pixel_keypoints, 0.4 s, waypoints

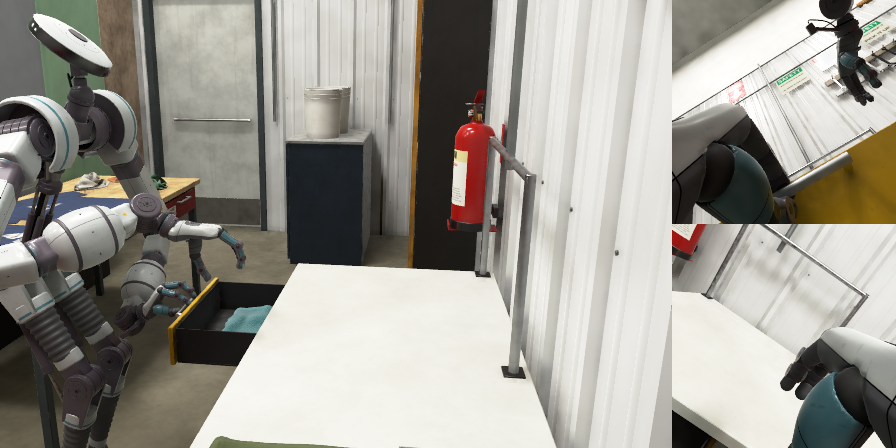R -307 119 1632, 40 89 22, 91 -38 -14, 81, tips 21 8 153, 30 108 155, 6 109 154. L -482 263 1969, 97 16 -16, -11 95 29, 6, tips 21 -46 152, 26 -61 152, 5 -84 155. Base. Camera 1502, 0 -97 -26

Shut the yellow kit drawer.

R367505500370575500404552500t500500500i500500500m500499500 L364612491399625490399618491t503472488i502515493m501515494 B500500500
